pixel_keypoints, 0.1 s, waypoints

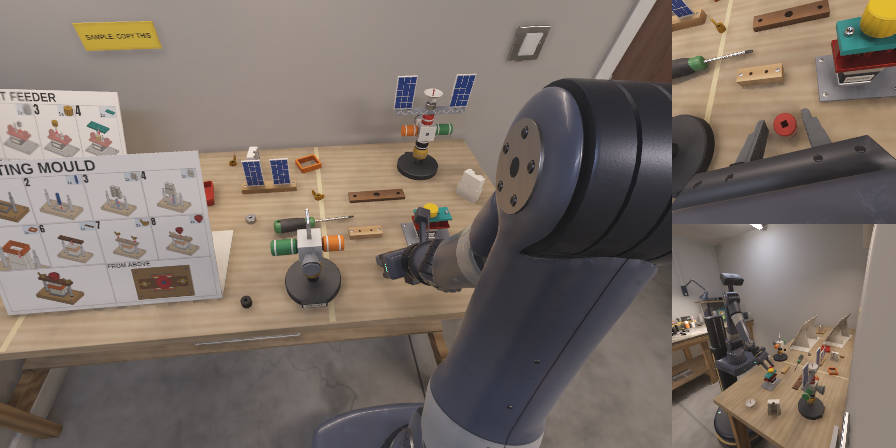R 126 74 731, -21 4 98, 95 -23 21, 50. Base. Head -5 47. Camera 1510, 0 -68 -73

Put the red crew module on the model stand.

R579553499550549505561545493 B500500500 E504499
